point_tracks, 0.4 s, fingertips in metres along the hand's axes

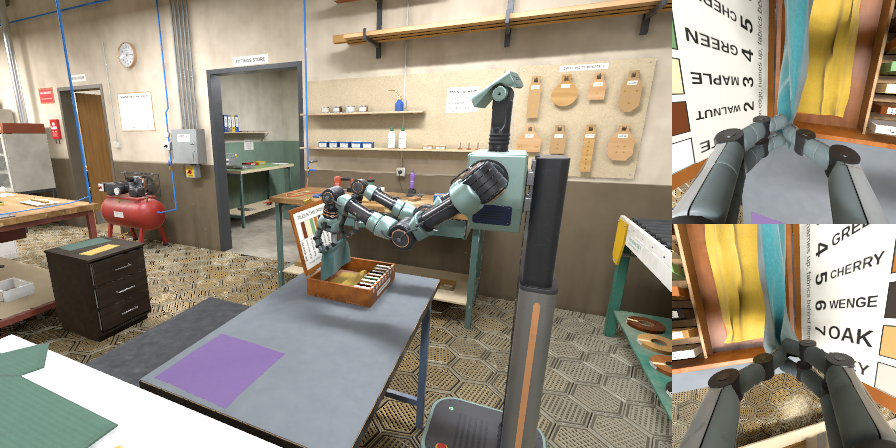R 43 53 1706, -27 94 23, -87 -34 35, 0, tips 0 -6 143, 12 5 145, -12 1 144. L -50 100 1518, -17 88 44, 87 34 -35, 0, tips 0 8 143, 12 -4 145, -12 -5 145. Base. Camera 1458, 0 -97 -24
0: (351.6, 209.9, 1.678)
1: (346.3, 235.2, 1.703)
2: (342.5, 233.7, 1.710)
3 thumb: (0.000, -0.006, 0.143)
4 index: (0.012, 0.005, 0.145)
5 middle: (-0.012, 0.001, 0.144)
10: (327.6, 221.4, 1.466)
11: (324.8, 248.2, 1.515)
12: (320.6, 246.4, 1.522)
13 thumb: (0.000, 0.008, 0.143)
14 index: (0.012, -0.004, 0.145)
15 middle: (-0.012, -0.005, 0.145)
base: (0.000, 0.000, 0.000)

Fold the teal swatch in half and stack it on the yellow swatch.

0: (349.9, 214.9, 1.690)
1: (344.3, 239.9, 1.714)
2: (340.5, 238.4, 1.721)
3 thumb: (0.000, -0.001, 0.140)
4 index: (0.012, -0.002, 0.142)
5 middle: (-0.012, 0.000, 0.142)
10: (325.7, 227.3, 1.476)
11: (323.0, 253.5, 1.526)
12: (318.8, 251.7, 1.533)
13 thumb: (0.000, 0.000, 0.140)
14 index: (0.012, 0.002, 0.142)
15 middle: (-0.012, 0.002, 0.142)
